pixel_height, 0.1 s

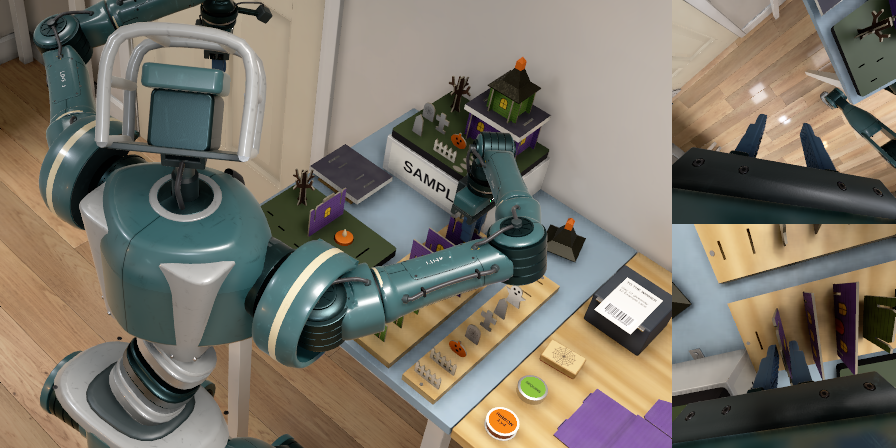R 371 1257 1248, 0 100 0, -70 0 -72, 16. L -128 1122 1506, 0 100 -1, -1 -1 -100, 48. Base. Camera 1320, 6 71 70, 100 -9 0

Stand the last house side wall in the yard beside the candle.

R470231063500500500484 L218073198 B500500500
